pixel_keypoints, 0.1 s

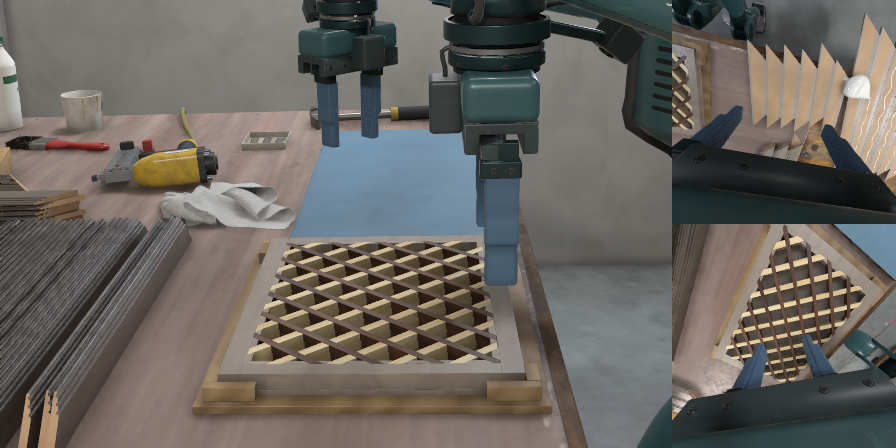R 17 -107 1293, 3 95 31, 76 -22 61, 50. L 111 8 780, 4 95 31, -8 31 -95, 110. Base. Camera 516, -4 -95 -30

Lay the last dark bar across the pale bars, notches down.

done
